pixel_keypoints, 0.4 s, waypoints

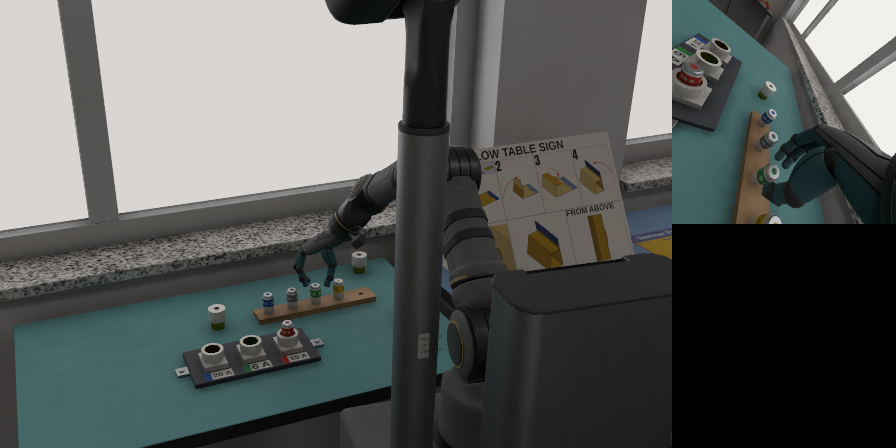R -39 113 1561, 0 92 40, -98 -8 18, 29, tips 13 19 104, 20 60 105, 5 60 106. Base. Camera 792, -1 -92 -40

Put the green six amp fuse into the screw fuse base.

R479512504489594504472591503t500507500i500492500m500490500
